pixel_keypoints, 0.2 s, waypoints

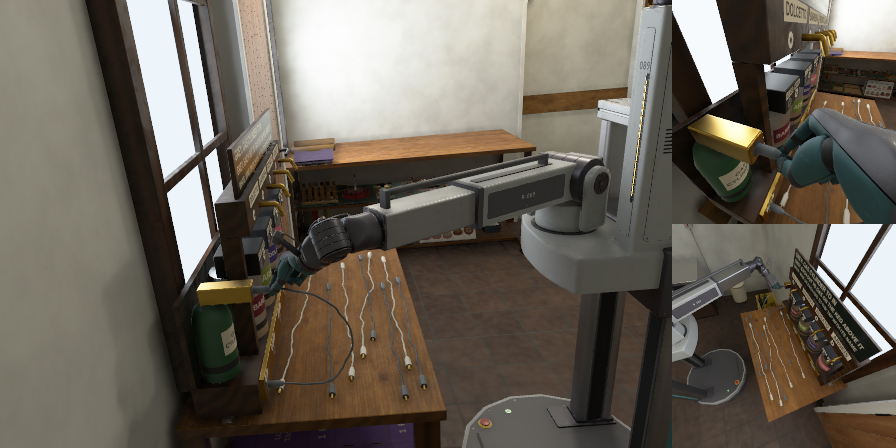R -143 147 1100, -55 80 24, -8 -34 94, 0, tips 12 48 120, 16 62 122, 6 39 80, -8 29 64, -17 31 57. Base. Camera 798, -8 -94 -34

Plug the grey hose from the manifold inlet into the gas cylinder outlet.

R464534502435601500435593505t504480502i499507500m500498506r500501510l500501510 B500500500
